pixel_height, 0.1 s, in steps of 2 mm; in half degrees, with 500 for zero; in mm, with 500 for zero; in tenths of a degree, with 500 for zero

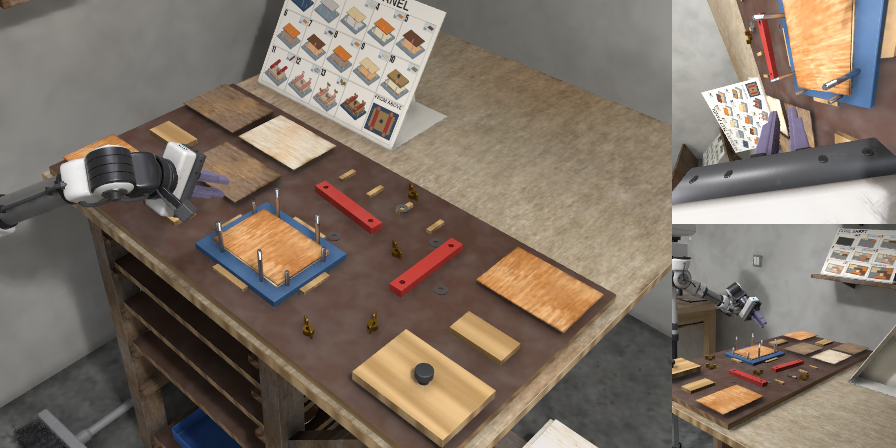R -198 822 1108, 59 55 59, -39 83 -39, 13. Base. Camera 1837, 0 63 77, 100 0 0

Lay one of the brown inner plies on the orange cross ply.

R208169507498500503500 B500500500
